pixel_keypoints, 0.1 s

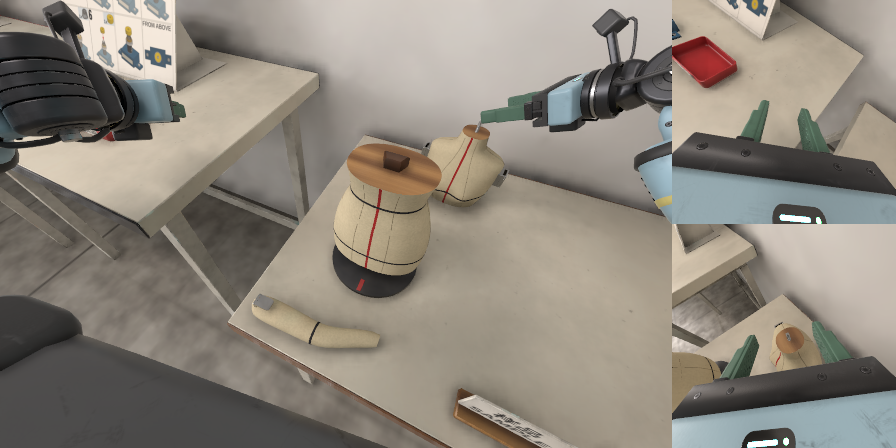R 300 -207 489, -51 -19 84, 80 -46 38, 76. L -285 -185 446, -9 -30 95, 99 -8 7, 42. Base. Head 17 51. Camera 480, 0 -62 -78

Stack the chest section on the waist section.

R740312526643343523673319520 L277317501 B500500500
